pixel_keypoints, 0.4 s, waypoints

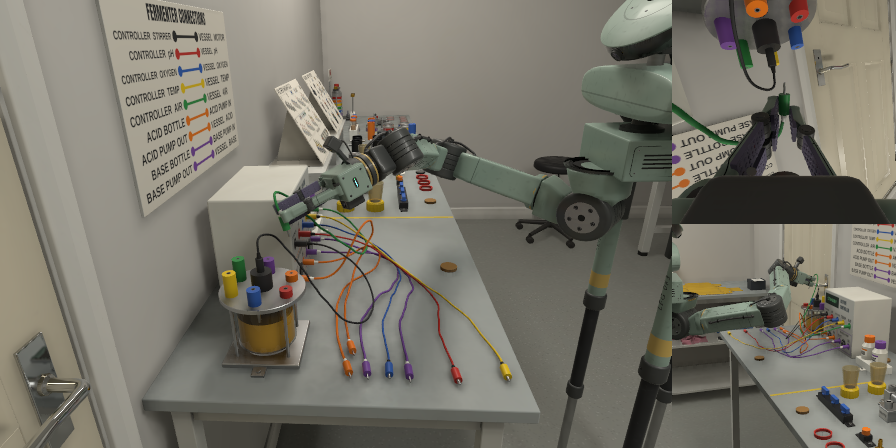R -82 -19 781, -83 48 -29, 40 12 -91, 13. Base. Camera 528, -4 -93 -37

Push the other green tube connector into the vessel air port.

R471458539410486522413490540 B500500500
